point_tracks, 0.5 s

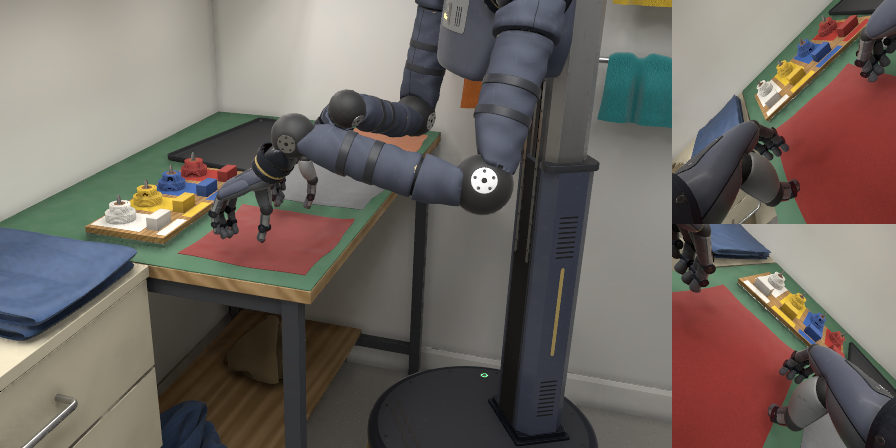R -88 -47 1588, -2 92 39, -97 -11 20, 45, tips 15 17 124, 21 77 125, 4 77 125, -12 78 122, -27 79 109. L -159 13 1398, -2 92 38, 89 19 -41, 44, tips 15 -18 124, 21 -76 126, 4 -76 125, -12 -77 122, -28 -80 110. Base. Camera 596, 0 -93 -38
0: (291.6, 142.7, 1.542)
1: (307.0, 201.5, 1.582)
2: (276.0, 198.2, 1.594)
3: (0.015, 0.017, 0.124)
4: (0.021, 0.077, 0.125)
5: (0.004, 0.077, 0.125)
6: (-0.012, 0.078, 0.122)
7: (-0.027, 0.079, 0.109)
10: (244.1, 166.2, 1.352)
11: (261.1, 233.8, 1.385)
12: (230.8, 226.9, 1.411)
13: (0.015, -0.018, 0.124)
14: (0.021, -0.076, 0.126)
15: (0.004, -0.076, 0.125)
16: (-0.012, -0.077, 0.122)
17: (-0.028, -0.080, 0.110)
base: (0.000, 0.000, 0.000)

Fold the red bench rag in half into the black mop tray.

0: (291.8, 150.6, 1.548)
1: (307.2, 209.0, 1.587)
2: (276.2, 205.7, 1.600)
3: (0.015, 0.016, 0.124)
7: (-0.027, 0.080, 0.110)
10: (244.5, 183.0, 1.364)
11: (261.4, 249.7, 1.397)
12: (231.3, 242.5, 1.423)
13: (0.015, -0.017, 0.124)
